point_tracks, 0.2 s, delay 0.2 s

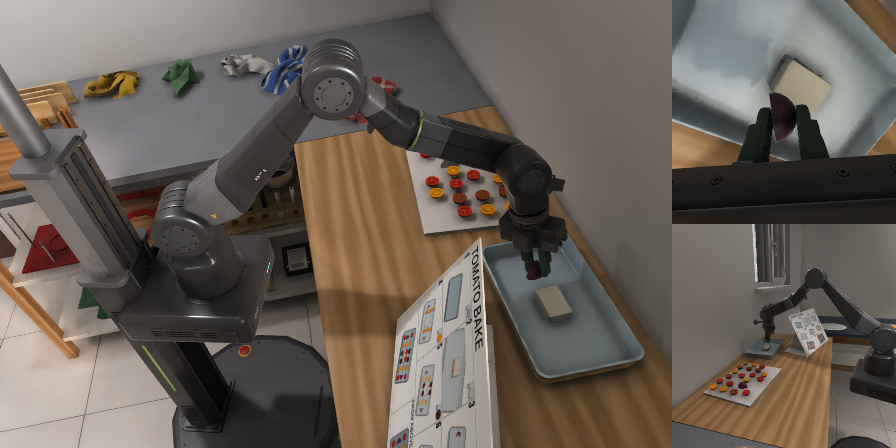R 397 85 1031, 31 78 54, 67 22 -71, 22. Base. Camera 938, -13 -70 -71
0: (529.6, 218.3, 0.966)
1: (526.6, 263.4, 1.046)
2: (546.8, 269.2, 1.016)
base: (0.000, 0.000, 0.000)

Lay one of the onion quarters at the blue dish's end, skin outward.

0: (563.8, 248.9, 0.920)
1: (558.8, 298.1, 0.990)
2: (572.5, 309.2, 0.955)
